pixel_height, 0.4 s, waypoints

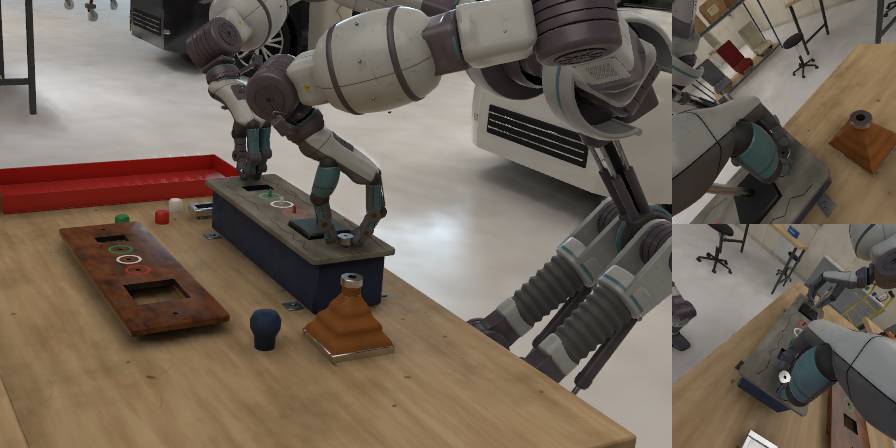R -143 481 1792, -1 100 0, 55 0 -84, 22, tips 21 35 153, 30 79 154, 6 77 155. L 44 481 1431, 0 100 -1, -99 -1 -11, 21, tips 21 -36 153, 30 -78 155, 6 -77 154. Base. Camera 606, 2 31 95, 100 -6 0

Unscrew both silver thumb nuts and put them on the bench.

R246167124501476501498t500498500i500494500m500499499 L345232124500476500483t501489497i500509497m500505498 B500500500
